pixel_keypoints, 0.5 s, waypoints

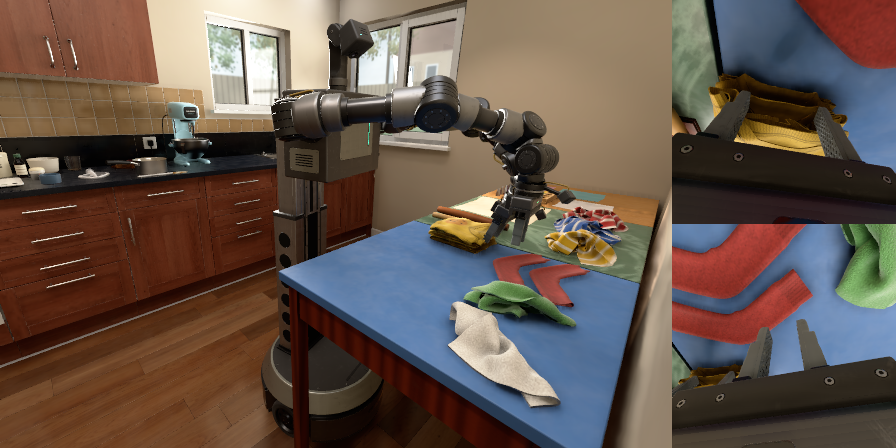R 482 39 831, -2 95 33, -69 22 -69, 30. L 525 39 1056, -26 82 52, -72 20 -67, 75. Base. Camera 1266, 2 -94 -33

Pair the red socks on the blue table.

R685470515679529516677540504 L683470478663524475674515465 B500500500
